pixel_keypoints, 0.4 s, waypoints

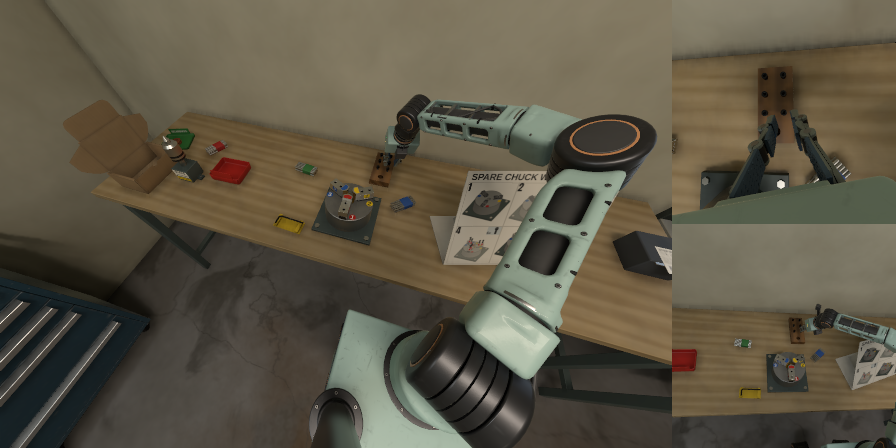R 210 -237 846, 4 15 99, 100 6 -5, 25. Base. Camera 1517, 0 -55 -84

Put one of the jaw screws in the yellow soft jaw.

R558392566545412557557413557 B500500500
